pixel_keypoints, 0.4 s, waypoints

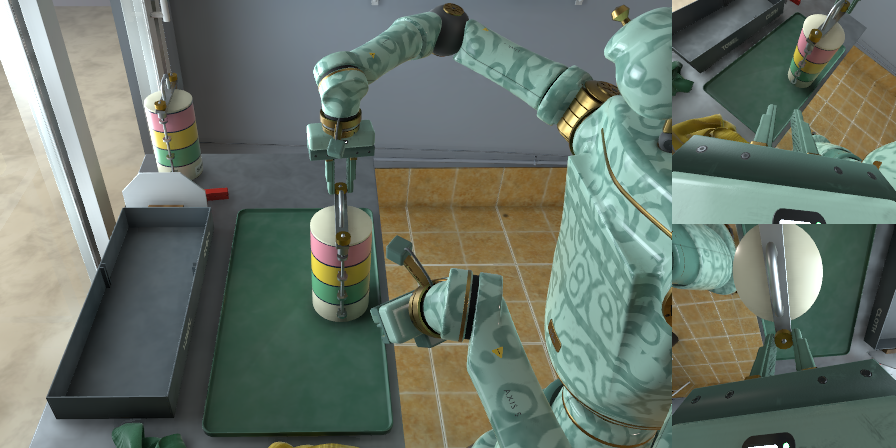R 8 -70 1127, 0 77 64, -99 9 -11, 23. L 73 121 864, -35 15 92, 87 -32 38, 22. Base. Camera 906, 0 -77 -64

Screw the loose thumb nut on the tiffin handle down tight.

R504356500507444493499438506 L593625500 B500500500
